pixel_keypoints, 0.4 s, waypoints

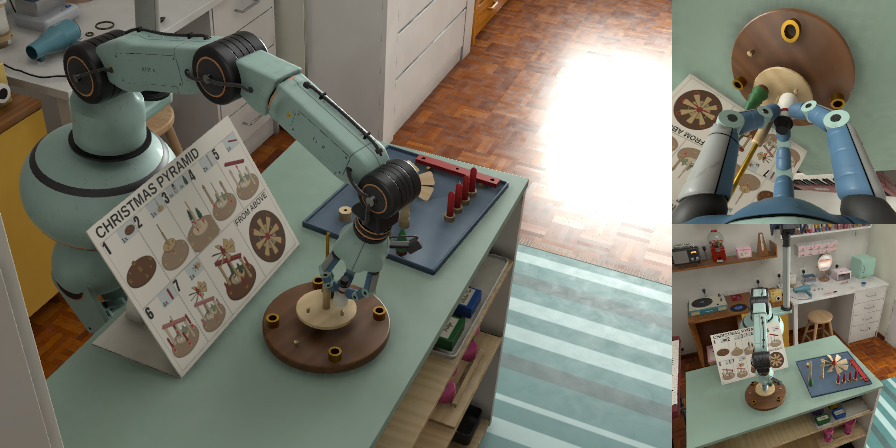R 15 105 1547, -26 63 73, -32 65 -68, 14, tips 0 -13 146, 13 7 146, -15 8 146. Base. Camera 1114, 0 -81 -59

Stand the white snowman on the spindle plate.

R527524502510585498506597504t500507496i492495496m511492494 B499500500
